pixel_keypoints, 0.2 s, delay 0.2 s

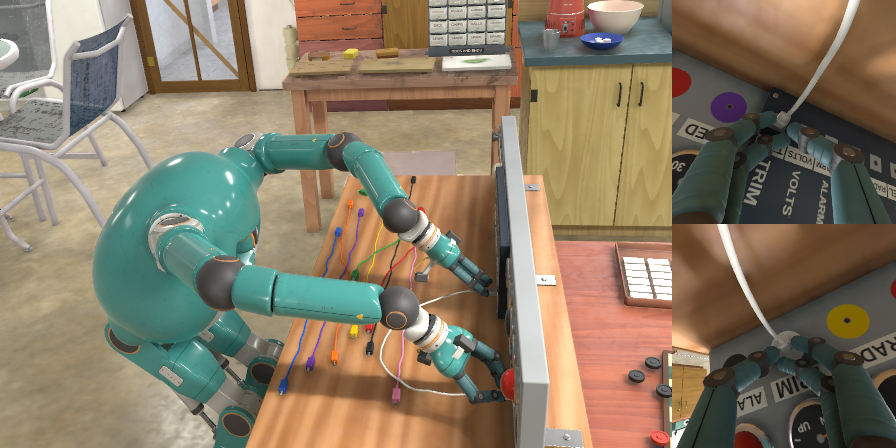R 279 280 1190, 77 61 21, 39 -70 60, 3, tips 0 -13 145, 12 15 147, -12 -1 142. L 311 126 1468, 77 61 18, -6 -21 98, 3, tips 0 12 144, 12 -16 148, -12 0 142. Base. Camera 1717, -8 -88 -47

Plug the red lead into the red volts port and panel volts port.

R590643515636725502646698507t500495501i500502500m500518504 L587511508625553523633558514t500506501i500498498m500482505 B500500500
